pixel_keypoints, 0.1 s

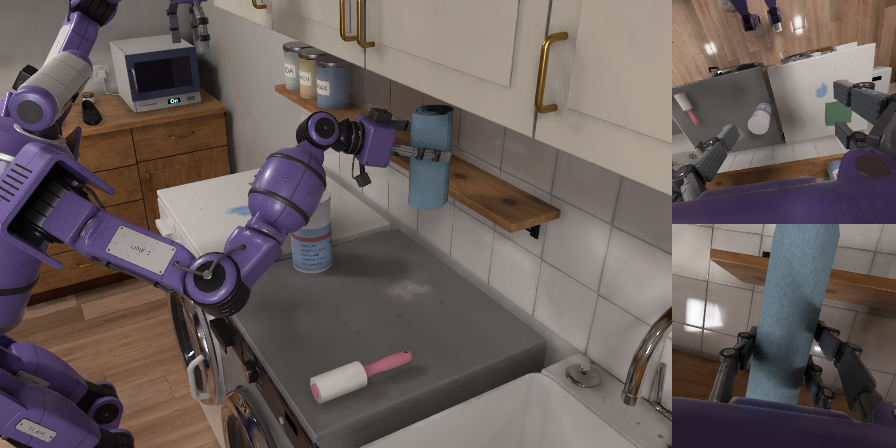R 195 -152 1288, 93 7 37, -30 -44 85, 69. L -327 -415 1494, 2 88 47, -47 -40 78, 128. Camera 880, -2 -88 -47

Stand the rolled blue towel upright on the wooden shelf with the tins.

R543359493606381494589361490 L354155500
